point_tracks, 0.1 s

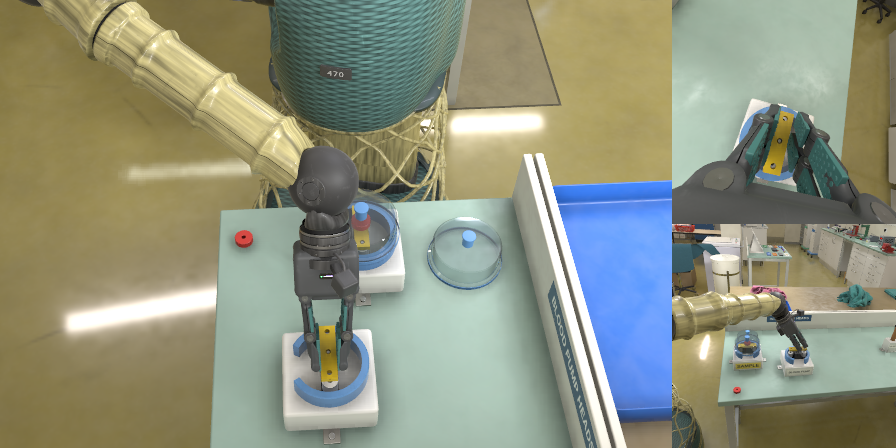R -10 165 1046, 2 94 34, -100 4 -4, 21. Camera 1065, 0 -61 -80
0: (324.9, 264.5, 1.006)
1: (343.1, 347.9, 1.047)
2: (312.0, 349.3, 1.046)

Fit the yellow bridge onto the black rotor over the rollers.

0: (324.7, 266.2, 1.010)
1: (335.0, 349.6, 1.052)
2: (319.7, 350.3, 1.051)
